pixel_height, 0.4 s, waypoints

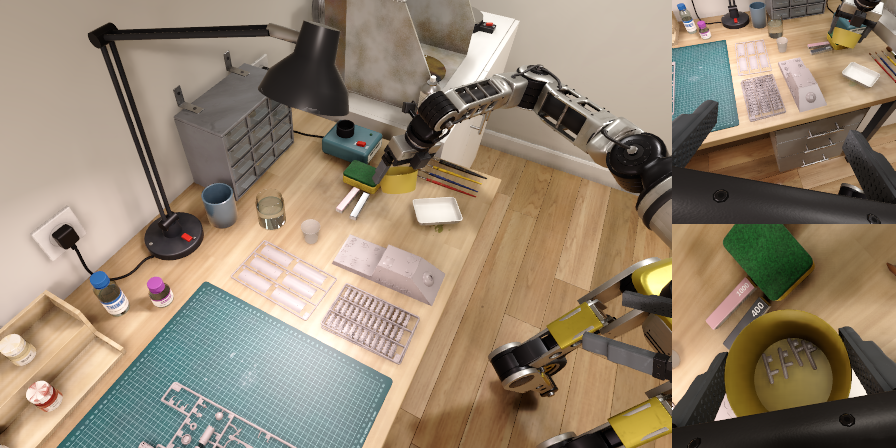R 146 716 769, -29 95 15, 85 19 48, 92. L 355 497 269, -62 50 60, 76 21 61, 110. Camera 819, 1 76 65, 100 -1 0

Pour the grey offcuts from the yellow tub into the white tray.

R414182100467509494495 L614319321
